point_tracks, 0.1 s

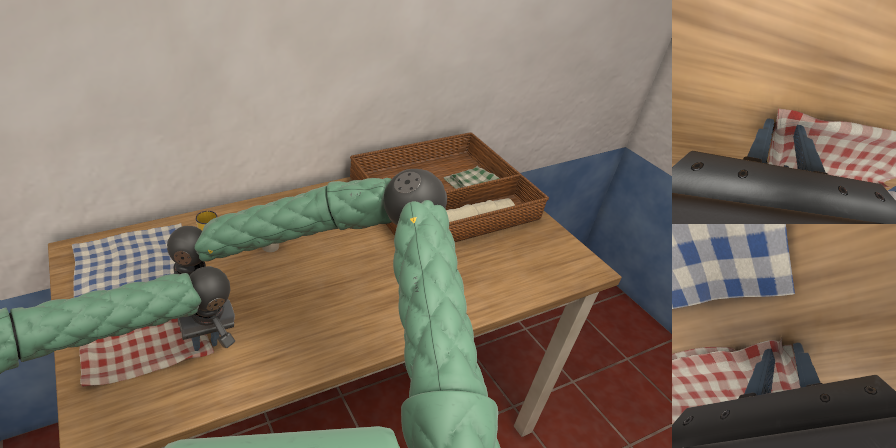R -340 214 1315, -10 80 59, 90 -17 39, 28. L -296 267 1250, -20 67 72, -90 17 -40, 29. Base. Camera 1019, 4 -78 -63
0: (189.4, 275.4, 1.245)
1: (181.8, 315.5, 1.306)
2: (202.0, 310.7, 1.325)
10: (205.7, 312.0, 1.163)
11: (193.3, 344.1, 1.240)
12: (214.9, 338.5, 1.260)
base: (0.000, 0.000, 0.000)

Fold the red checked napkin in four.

0: (188.3, 276.3, 1.245)
1: (179.6, 316.5, 1.305)
2: (201.4, 311.5, 1.325)
10: (204.7, 312.7, 1.164)
11: (192.2, 344.7, 1.240)
12: (213.6, 339.2, 1.260)
